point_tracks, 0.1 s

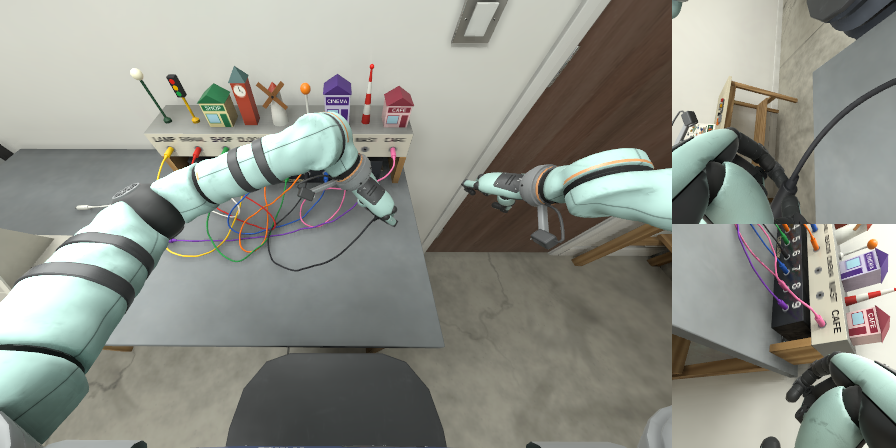R 316 -52 483, 30 24 92, -72 -58 39, 23, tips 13 15 90, 13 64 91, 5 37 62. L 92 -17 463, 27 25 93, -75 -55 36, 2, tips 15 -28 90, 16 -48 91, 6 -38 52. Base. Head 0 46. Camera 502, 0 -55 -83
0: (503.5, 174.2, 0.372)
1: (491.3, 204.4, 0.475)
2: (472.1, 193.7, 0.491)
3: (0.013, 0.015, 0.090)
4: (0.013, 0.064, 0.091)
5: (0.005, 0.037, 0.062)
10: (373.2, 192.8, 0.352)
11: (375.0, 211.8, 0.467)
12: (383.9, 217.5, 0.459)
13: (0.015, -0.028, 0.090)
14: (0.016, -0.048, 0.091)
15: (0.006, -0.038, 0.052)
base: (0.000, 0.000, 0.000)
head: (0.003, 0.798)

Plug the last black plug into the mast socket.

0: (503.4, 174.2, 0.373)
1: (491.1, 204.4, 0.475)
2: (472.0, 193.7, 0.491)
5: (0.005, 0.037, 0.061)
10: (377.7, 157.5, 0.333)
11: (374.1, 186.1, 0.450)
12: (383.4, 189.8, 0.445)
13: (0.016, -0.034, 0.088)
14: (0.017, -0.042, 0.088)
15: (0.006, -0.038, 0.053)
head: (0.005, 0.796)
